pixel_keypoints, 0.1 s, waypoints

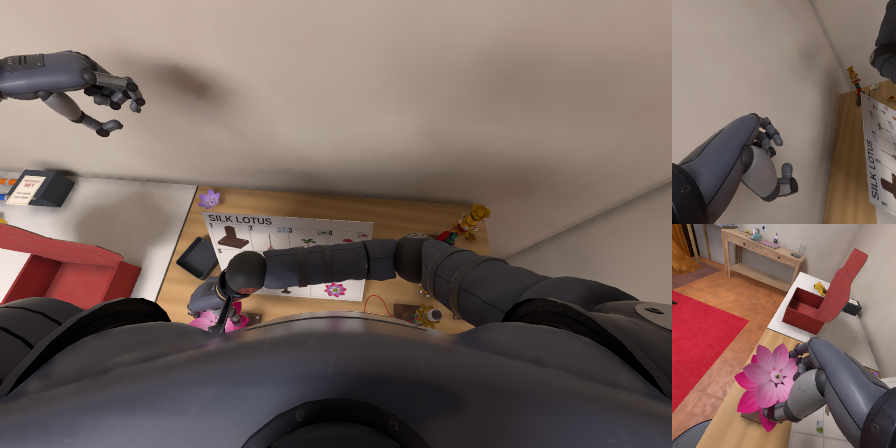R -270 217 568, -5 69 72, -99 -12 4, 47, tips 17 3 125, 15 88 125, 6 43 70, -10 41 62, -21 39 57. L -346 -177 422, 31 25 92, -81 58 12, 17, tips 17 -25 107, 17 -69 108, 6 -44 75, -10 -40 66, -21 -39 59. Base. Head 0 66. Camera 806, 0 -41 -91

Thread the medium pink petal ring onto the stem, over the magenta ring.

R369598521397640513376636515t498504500i500496500m500501502r500500501l501500501 L196253506289353505306331503t500500500i500500500m500500500r500500499l500500500 B500500500 E505499
